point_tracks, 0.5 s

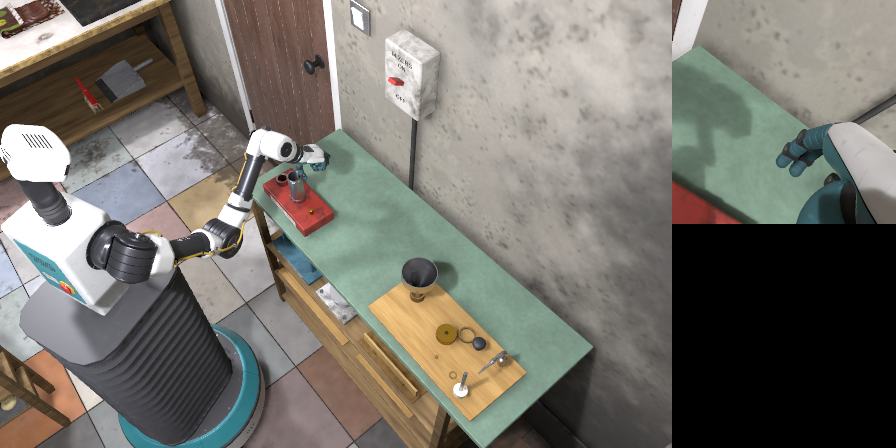R -77 -168 1786, 6 58 81, 79 -52 31, 55, tips 10 18 124, 24 87 126, 6 88 125, -10 40 66, -22 39 60. Base. Camera 1496, -7 -59 -81
0: (306.5, 143.2, 1.688)
1: (300.8, 175.6, 1.774)
2: (320.0, 163.9, 1.797)
3: (0.010, 0.018, 0.124)
4: (0.024, 0.087, 0.126)
5: (0.006, 0.088, 0.125)
6: (-0.010, 0.040, 0.066)
7: (-0.022, 0.039, 0.060)
base: (0.000, 0.000, 0.000)

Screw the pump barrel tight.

0: (295.4, 145.8, 1.687)
1: (288.1, 179.6, 1.770)
2: (311.7, 165.2, 1.799)
3: (0.013, 0.001, 0.124)
6: (-0.010, 0.041, 0.066)
7: (-0.021, 0.039, 0.059)
